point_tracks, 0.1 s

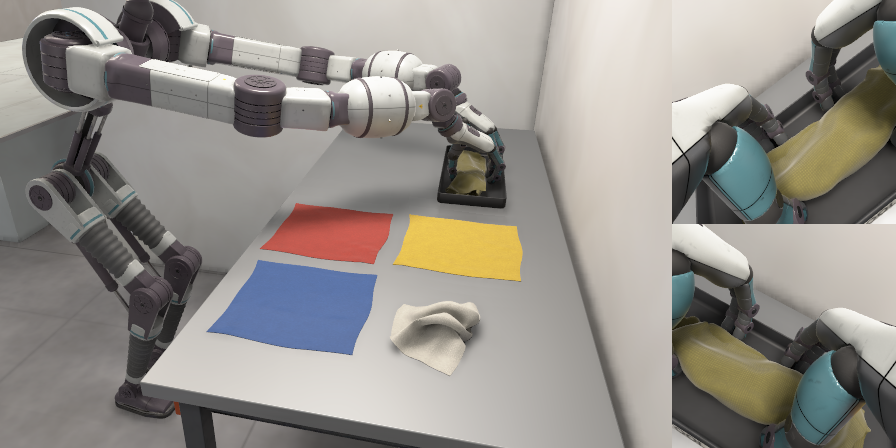R 374 -136 1516, 5 78 63, 100 1 -10, 79, tips 21 9 153, 30 107 154, 6 109 154. L 407 -186 1616, 0 93 37, -91 -16 39, 74, tips 22 -11 153, 30 -105 155, 5 -105 154. Base. Camera 1435, 0 -90 -44
0: (475.5, 135.5, 1.440)
1: (452.7, 173.6, 1.520)
2: (489.1, 173.7, 1.511)
3: (0.021, 0.009, 0.153)
4: (0.030, 0.107, 0.154)
5: (0.006, 0.109, 0.154)
10: (477.6, 119.0, 1.571)
11: (457.7, 157.9, 1.634)
12: (489.8, 161.6, 1.597)
13: (0.022, -0.011, 0.153)
14: (0.030, -0.105, 0.155)
15: (0.005, -0.105, 0.154)
base: (0.000, 0.000, 0.000)

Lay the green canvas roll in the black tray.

0: (475.6, 135.5, 1.440)
1: (452.3, 173.5, 1.520)
2: (489.4, 173.7, 1.511)
4: (0.030, 0.107, 0.155)
5: (0.006, 0.110, 0.155)
10: (477.7, 118.3, 1.570)
11: (457.5, 157.2, 1.634)
12: (490.0, 161.0, 1.596)
13: (0.022, -0.010, 0.153)
14: (0.030, -0.106, 0.155)
15: (0.005, -0.106, 0.154)
